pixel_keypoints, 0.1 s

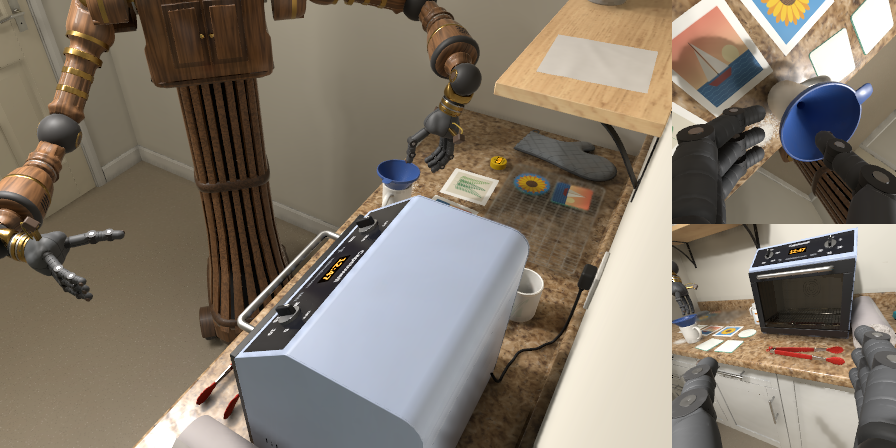R -476 73 1123, 98 16 -10, -18 69 -71, 126, tips 0 -75 145, 23 74 147, 0 74 147, -23 74 147. L 230 -167 1466, -35 78 53, -90 -13 -41, 48, tips 0 40 145, 23 -26 147, 0 -26 147, -23 -26 147. Camera 1000, -2 -75 -66

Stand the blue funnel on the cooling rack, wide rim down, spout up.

L610346506579401504596409502t500488500i500501500m500501500r500501500
